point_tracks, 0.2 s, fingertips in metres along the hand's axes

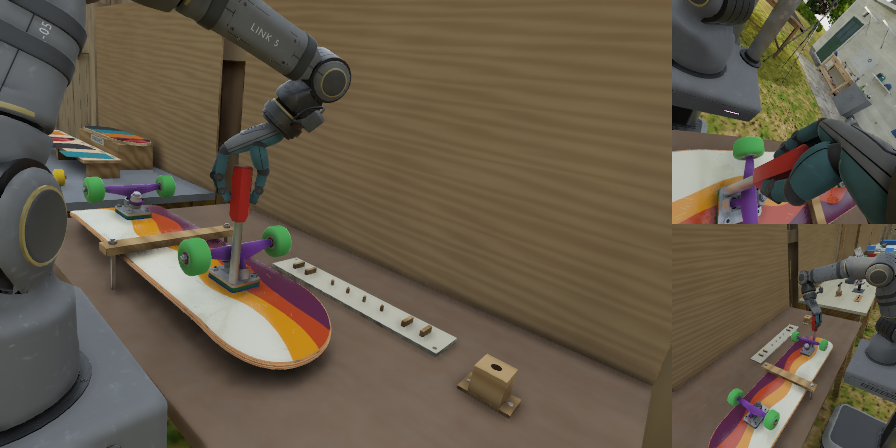R -146 -44 596, -13 95 27, -99 -10 -12, 25, tips 13 19 105, 18 57 106, 4 57 106. Base. Camera 377, 14 -95 -28
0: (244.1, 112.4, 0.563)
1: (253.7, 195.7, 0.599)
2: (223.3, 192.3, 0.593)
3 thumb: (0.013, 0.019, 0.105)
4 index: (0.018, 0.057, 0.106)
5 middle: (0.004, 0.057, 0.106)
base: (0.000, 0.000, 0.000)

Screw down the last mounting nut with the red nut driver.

0: (244.1, 112.6, 0.565)
1: (245.9, 196.0, 0.592)
2: (231.0, 192.0, 0.603)
3 thumb: (0.014, 0.030, 0.103)
4 index: (0.017, 0.049, 0.104)
5 middle: (0.004, 0.054, 0.105)
